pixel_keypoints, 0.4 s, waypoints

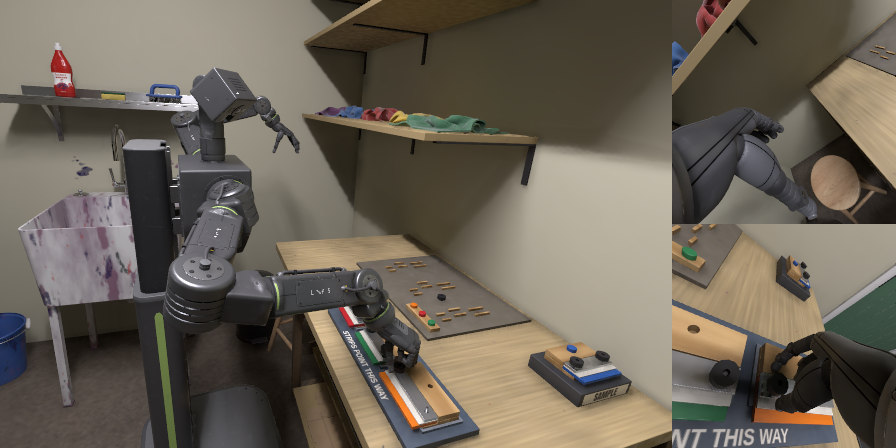R 133 293 746, -5 95 31, 99 9 -9, 12, tips 0 22 105, 25 55 106, 6 37 59, -9 35 52, -18 34 47. L -208 -304 1489, -6 95 31, -92 7 -39, 81, tips 13 10 103, 18 -89 104, 3 -90 105, -11 -90 102, -24 -88 86. Base. Camera 559, 6 -95 -31

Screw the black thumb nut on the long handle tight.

R569633500558706499567708501t510516498i494482495m500500500r500500500l500500500 L450345500438390500461390500 B500500500
